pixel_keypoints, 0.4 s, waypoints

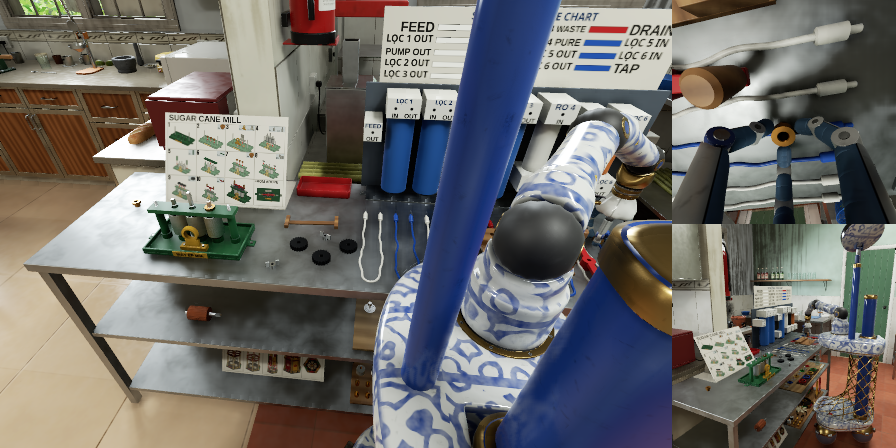R 765 41 999, 1 80 59, 72 -42 56, 30, tips 0 -22 146, 20 11 147, -21 12 146. Base. Camera 649, 0 -80 -59

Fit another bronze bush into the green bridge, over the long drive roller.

R780468501758523506761516495t500504500i497497500m505497500 B500500500
